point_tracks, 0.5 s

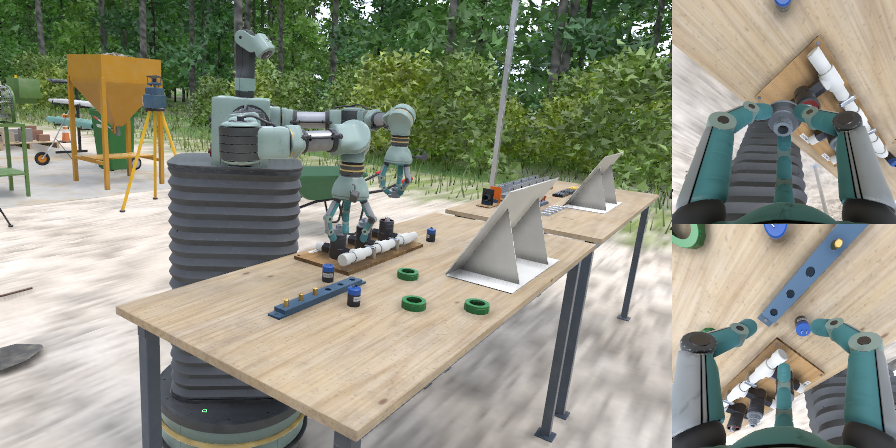R 29 25 1342, -6 97 25, -90 -16 41, 69, tips 0 -43 147, 37 21 146, -37 21 146. L 200 -113 1783, -6 97 24, 64 22 -74, 32, tips 0 21 146, 20 -12 146, -23 -13 146. Base. Camera 484, 6 -97 -24
0: (349.6, 186.0, 1.312)
1: (362.7, 235.8, 1.324)
2: (330.6, 229.9, 1.360)
3: (0.000, -0.043, 0.147)
4: (0.037, 0.021, 0.146)
5: (-0.037, 0.021, 0.146)
10: (397.6, 153.6, 1.754)
11: (400.2, 190.8, 1.764)
12: (389.1, 188.1, 1.802)
13: (0.000, 0.021, 0.146)
14: (0.020, -0.012, 0.146)
15: (-0.023, -0.013, 0.146)
base: (0.000, 0.000, 0.000)

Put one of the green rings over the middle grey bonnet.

0: (397.5, 214.8, 1.247)
1: (410.4, 262.6, 1.290)
2: (376.2, 264.3, 1.263)
10: (391.4, 159.1, 1.699)
11: (392.3, 197.0, 1.714)
12: (384.3, 194.9, 1.741)
13: (0.000, 0.017, 0.145)
14: (0.007, -0.007, 0.140)
15: (-0.009, -0.007, 0.140)
